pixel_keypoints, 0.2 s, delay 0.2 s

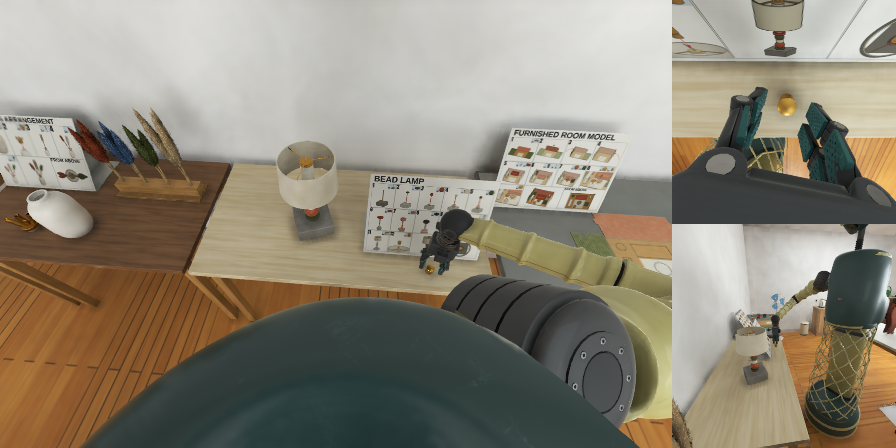R 331 135 946, 0 58 82, 93 30 -21, 52. Base. Head -30 55. Camera 919, 0 -57 -82

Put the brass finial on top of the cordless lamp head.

R606532507 B500500500 E501500
